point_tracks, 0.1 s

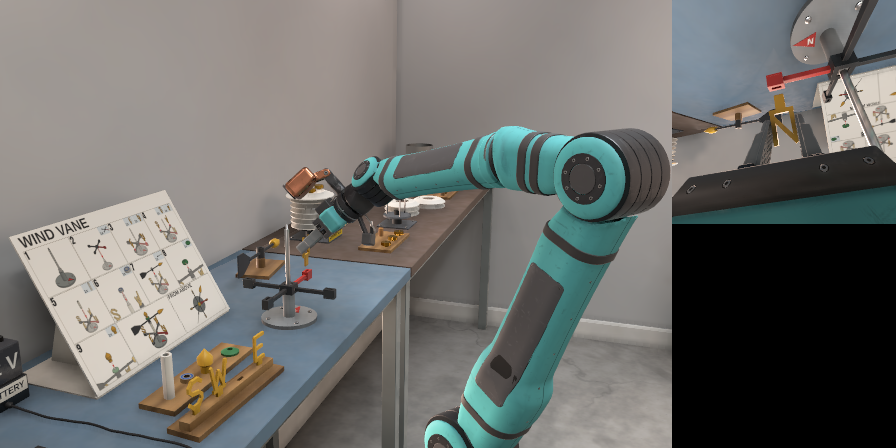R -65 46 1456, -67 60 43, -37 23 -90, 31. Camera 1340, -1 -97 -24
0: (342.2, 210.9, 1.405)
1: (310.4, 240.8, 1.479)
2: (301.1, 246.8, 1.434)

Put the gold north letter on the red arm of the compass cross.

0: (342.3, 213.0, 1.405)
1: (307.8, 244.5, 1.467)
2: (304.0, 246.9, 1.448)
